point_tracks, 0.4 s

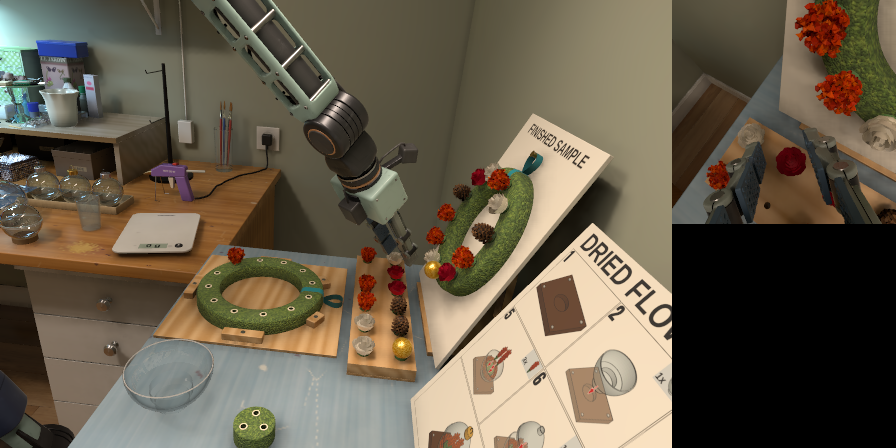R 108 42 796, 39 62 68, 64 35 -68, 40. Camera 410, 7 -91 -40
0: (374.5, 202.5, 0.714)
1: (384.5, 240.6, 0.816)
2: (409.8, 253.9, 0.776)

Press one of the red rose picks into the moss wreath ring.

0: (373.4, 207.2, 0.717)
1: (383.6, 244.5, 0.820)
2: (408.7, 257.9, 0.779)
